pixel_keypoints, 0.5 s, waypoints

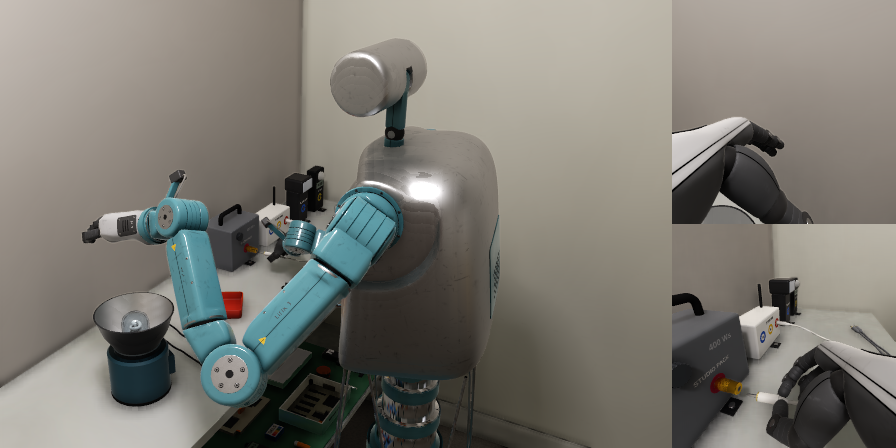R -168 90 1839, -62 54 57, 46 -35 82, 0, tips 17 35 107, 20 54 108, 6 45 63. L -408 14 1310, -24 16 96, 97 -7 25, 96, tips 15 12 123, 21 -106 124, 4 -106 125. Base. Camera 878, 4 -91 -41

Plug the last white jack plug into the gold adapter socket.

R457512500430549502437544505t501509495i500492495m500500500 L284494500 B500500500
